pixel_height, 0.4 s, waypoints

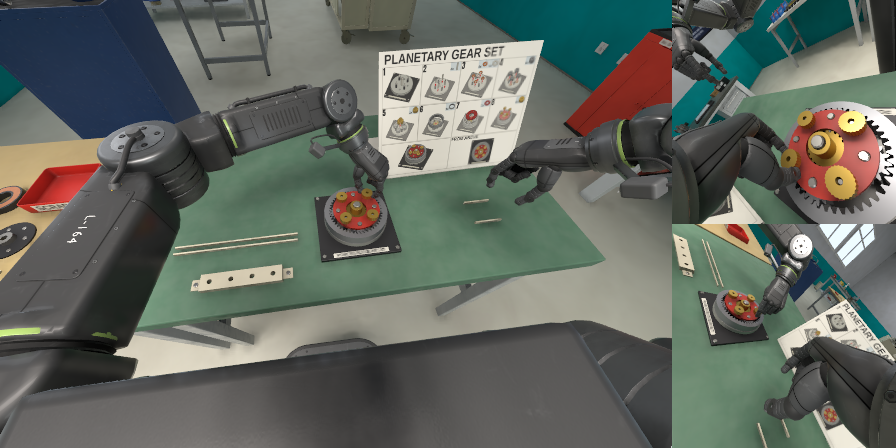R 302 302 265, 0 100 1, -67 -1 75, 25, tips 12 13 105, 12 66 106, 5 36 62, -9 33 55, -18 33 50. L 74 401 348, 0 100 0, -87 0 49, 11, tips 13 -22 105, 12 -55 105, 6 -38 53, -9 -35 47, -18 -35 43. Base. Head -7 57. Camera 484, 0 84 54, 100 0 0

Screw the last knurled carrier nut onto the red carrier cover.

R505190182500500500501t500500500i500500500m500501500r500500500l500500500 L366192083501440501501t500501500i500498500m500500500r501501501l500501500 B500500500
